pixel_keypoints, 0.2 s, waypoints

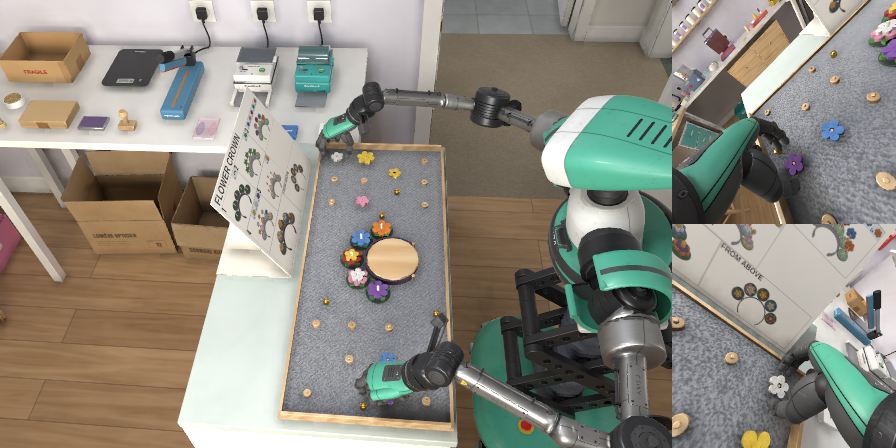R 1 -200 1698, 4 65 76, -99 -4 9, 42, tips 14 18 125, 24 75 125, 6 75 125, -10 40 66, -21 39 59. L 102 344 1205, 6 65 76, 97 14 -19, 51, tips 14 -13 124, 24 -80 125, 6 -80 126, -10 -40 66, -21 -39 59. Base. Camera 1190, -5 -65 -76

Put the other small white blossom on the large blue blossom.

R498347500509396500490395500t501502500i500498500m500498500r500500500l500500499 L549708500565754500533745499t500500500i500500500m500501500r500500500l500500499 B500500500
